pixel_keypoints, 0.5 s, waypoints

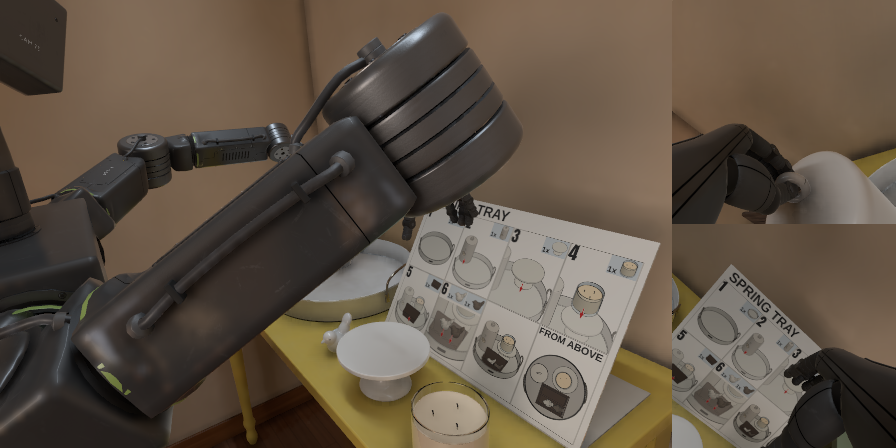R 146 2 669, 10 94 32, 86 -24 46, 81, tips 13 -10 103, 18 89 104, 3 90 105, -11 90 102, -24 88 86. L -36 -107 1191, 25 80 55, -45 60 -66, 0, tips 13 -37 103, 18 -46 105, 4 -50 105, -10 -43 102, -24 -45 92. Base. Camera 517, -10 -94 -32

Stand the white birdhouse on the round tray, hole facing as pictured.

R593382499 L473382501483446499489437503t500502500i500499500m500499500r500498500l500498500 B500500500
